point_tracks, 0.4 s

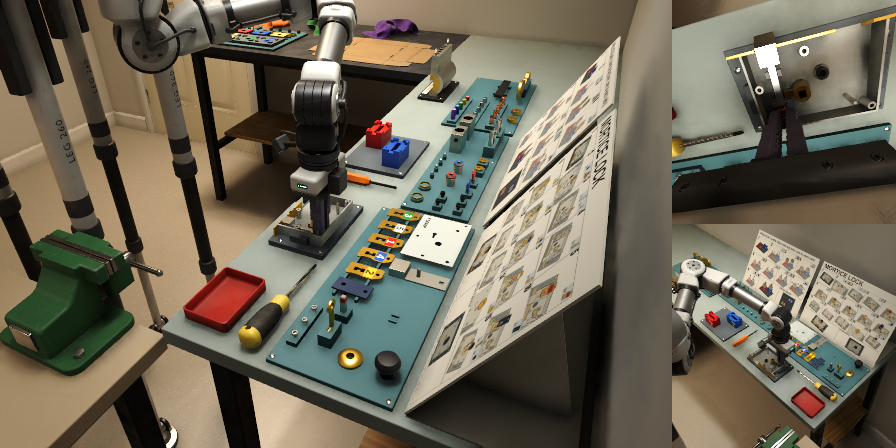R -26 1 888, 2 83 56, 44 -51 74, 8. Camera 529, -2 -83 -56
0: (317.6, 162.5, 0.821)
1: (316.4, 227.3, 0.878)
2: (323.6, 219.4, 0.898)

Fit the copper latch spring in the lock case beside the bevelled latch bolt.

0: (317.7, 166.7, 0.825)
1: (317.7, 229.9, 0.885)
2: (322.8, 224.0, 0.900)
